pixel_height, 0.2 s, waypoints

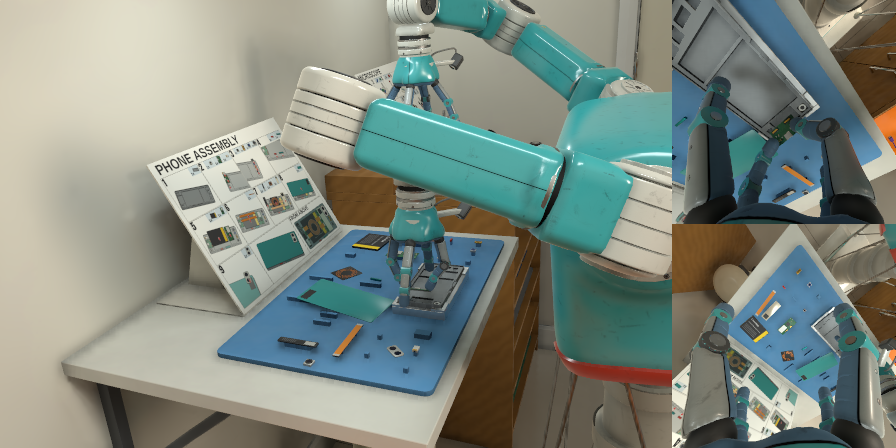R 135 216 1122, 0 100 0, -40 0 -91, 126, tips 0 -73 123, 72 0 123, 0 72 123, -72 0 123. L 94 420 871, -3 100 -6, 92 0 -38, 22, tips 0 18 123, 76 0 122, 0 -17 124, -76 0 122. Base. Camera 480, -3 33 94, 100 9 0

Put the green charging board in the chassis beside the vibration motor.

R417124265 L419285054500503500485t500492496i501500500m500512494r499500500 B500500500
